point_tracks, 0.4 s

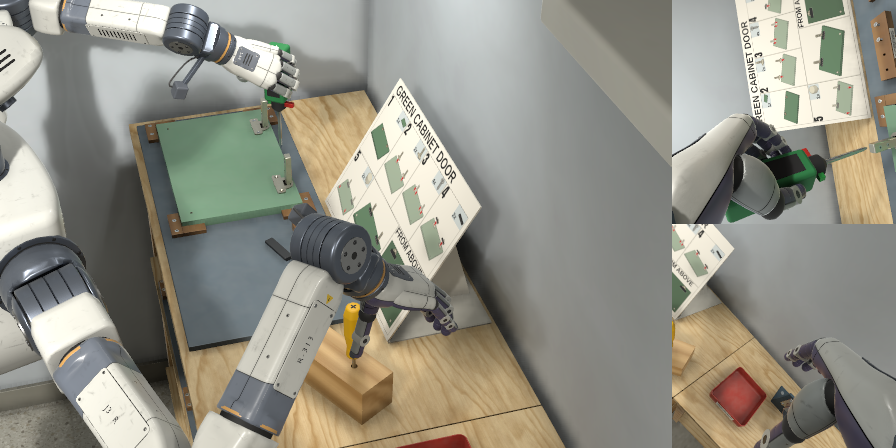R 77 140 1418, 0 79 61, 86 -32 40, 96, tips 15 -12 123, 21 106 124, 4 106 125, -13 107 122, -28 104 102. L -112 -257 2054, 33 15 93, -86 -36 36, 36, tips 19 -20 124, 21 -71 126, 5 -70 125, -12 -68 122, -28 -66 109. Base. Camera 1328, 0 -79 -61
0: (397.7, 260.3, 1.344)
1: (356.5, 348.3, 1.394)
2: (431.9, 316.2, 1.441)
3: (0.015, -0.012, 0.123)
4: (0.021, 0.106, 0.124)
5: (0.004, 0.106, 0.125)
6: (-0.013, 0.107, 0.122)
7: (-0.028, 0.104, 0.102)
10: (249.0, 67.1, 1.942)
11: (262.5, 80.4, 2.064)
12: (287.7, 89.7, 2.043)
13: (0.019, -0.020, 0.124)
14: (0.021, -0.071, 0.126)
15: (0.005, -0.070, 0.125)
16: (-0.012, -0.068, 0.122)
17: (-0.028, -0.066, 0.109)
base: (0.000, 0.000, 0.000)

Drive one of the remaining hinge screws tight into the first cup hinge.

0: (397.7, 260.7, 1.344)
1: (356.5, 348.7, 1.394)
2: (431.9, 316.5, 1.441)
10: (268.9, 94.6, 1.857)
11: (280.0, 107.5, 1.977)
12: (300.6, 113.5, 1.966)
13: (0.018, -0.053, 0.113)
14: (0.021, -0.053, 0.121)
15: (0.004, -0.061, 0.123)
16: (-0.012, -0.064, 0.120)
17: (-0.029, -0.065, 0.109)
